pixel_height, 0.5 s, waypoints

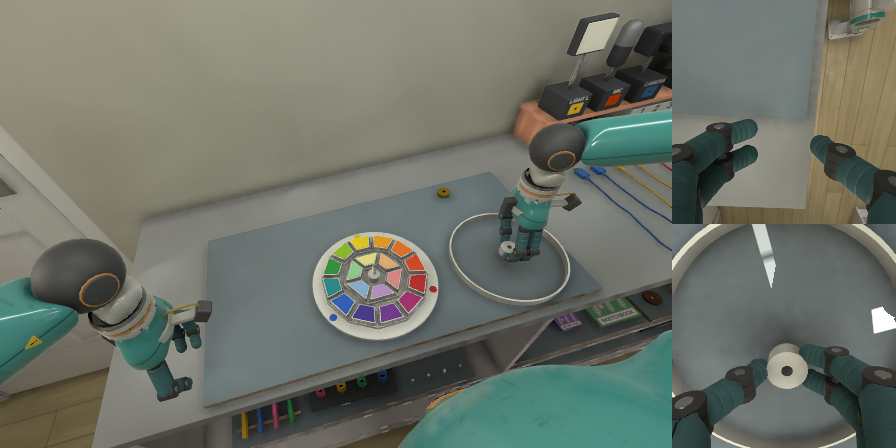R 306 545 412, 0 100 -1, 3 -1 -100, 23, tips 0 -20 145, 12 20 146, -12 21 147. L -270 473 174, -1 100 0, 24 0 -97, 41, tips 0 30 145, 12 -29 146, -12 -29 146. Base. Camera 591, -7 73 68, 100 9 0

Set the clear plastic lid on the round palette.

R504242059500500500484t500515494i500487496m500486495 L185361118500500500499t500500500i500500500m500500500 B500500500
